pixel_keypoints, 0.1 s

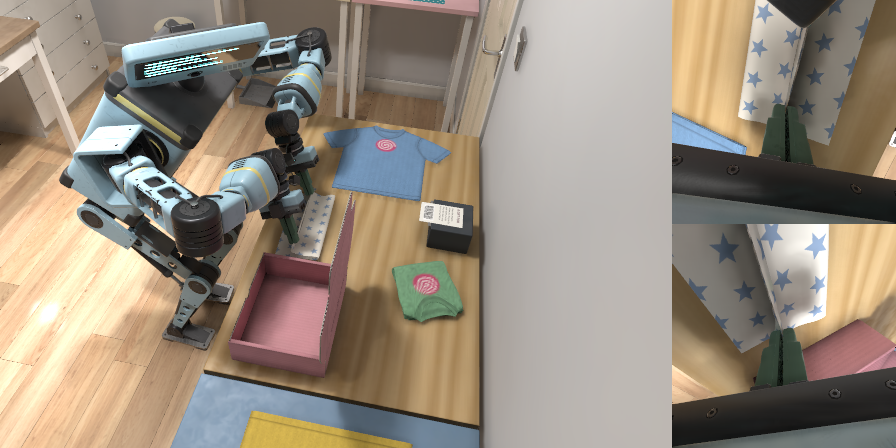R -112 37 1347, 29 90 32, 92 -17 -35, 2. L -79 -98 1483, 32 84 43, -91 16 37, 1. Base. Camera 1813, 4 -70 -71

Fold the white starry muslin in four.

R439460505452524503456522505 L454396506465453506474450504 B500500500
